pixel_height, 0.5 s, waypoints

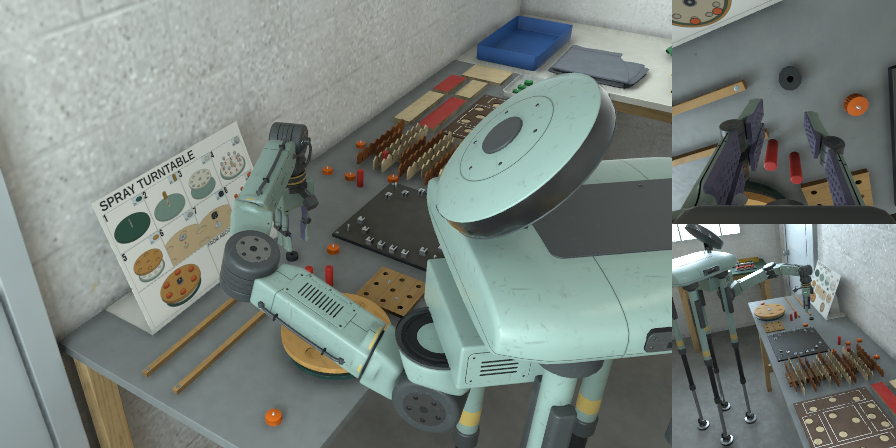R -101 910 1288, 1 100 -1, 80 0 60, 40. Base. Camera 992, 0 56 83, 100 1 0

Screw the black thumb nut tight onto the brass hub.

R290243040501500501500
